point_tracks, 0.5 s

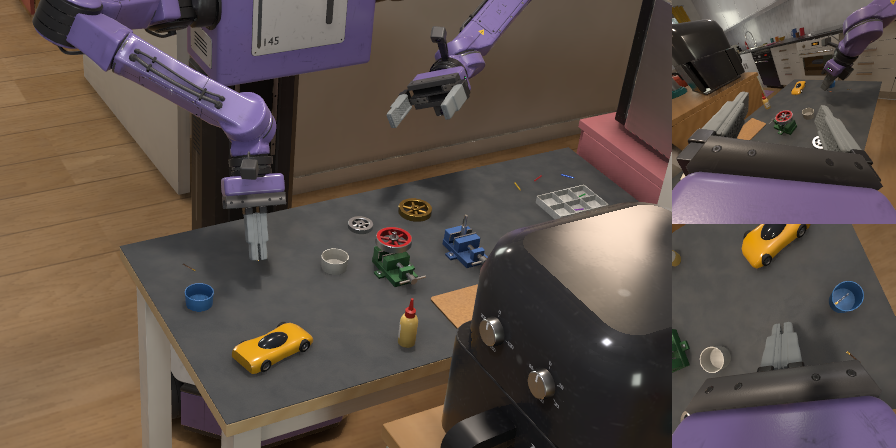R -124 45 1786, 8 100 3, -97 8 -22, 3. L 144 -188 1910, -41 54 -74, -84 10 53, 94. Camera 1092, 7 -83 -55
0: (251.1, 176.3, 1.782)
1: (264.2, 250.7, 1.788)
2: (250.0, 252.0, 1.783)
10: (442.9, 81.1, 1.998)
11: (390.4, 117.5, 1.940)
12: (449.3, 107.6, 1.879)

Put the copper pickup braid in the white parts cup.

0: (292.6, 165.3, 1.822)
1: (323.6, 232.6, 1.817)
2: (310.1, 236.8, 1.806)
10: (443.0, 81.2, 1.998)
11: (390.5, 117.6, 1.940)
12: (449.4, 107.7, 1.880)
